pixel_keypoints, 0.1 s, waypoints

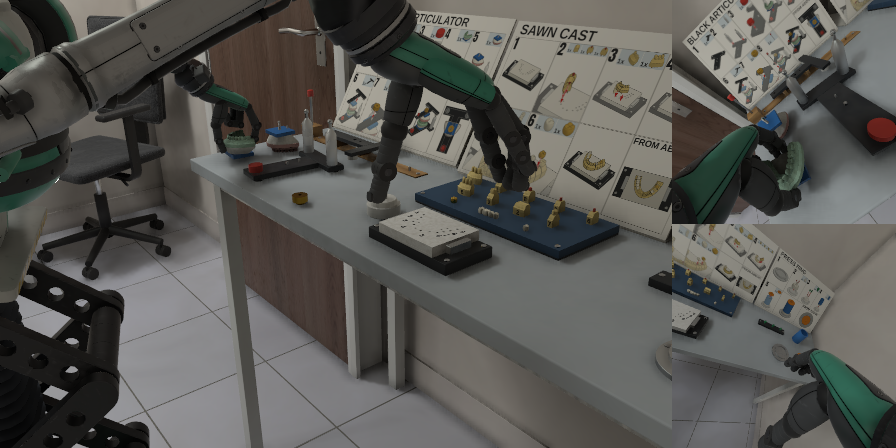R 93 -38 589, 6 92 39, 97 -15 21, 96, tips 15 -12 123, 21 106 124, 4 106 125, -13 107 122, -28 104 102. L -208 -169 1426, 5 92 38, -87 23 -44, 46, tips 15 -14 124, 23 -76 125, 7 -75 125, -10 -40 61, -21 -40 55. Base. Camera 428, -5 -92 -39

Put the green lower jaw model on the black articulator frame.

R608224500543447500665422501t500500500 L403262473398353477421346473t501482497i499510498m500510497r500500497l500500498 B500500500
